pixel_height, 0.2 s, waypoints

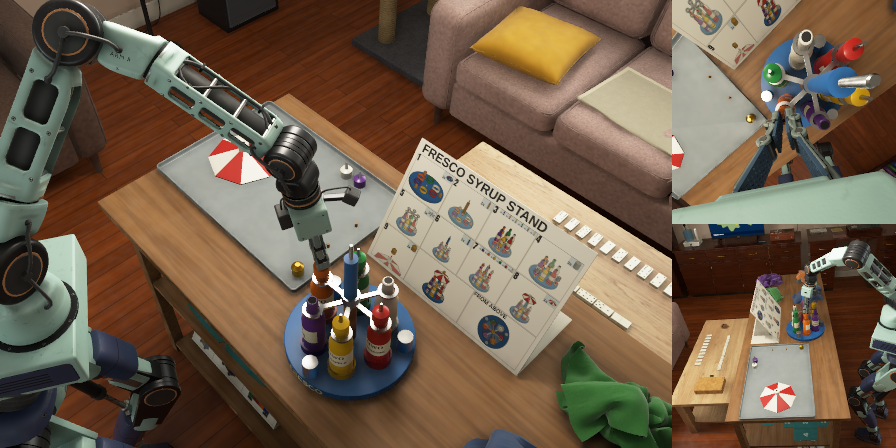R -36 970 748, 14 99 5, 29 1 -96, 7. Base. Camera 1184, -1 76 65, 100 1 0

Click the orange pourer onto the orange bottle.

R320257211500500500493
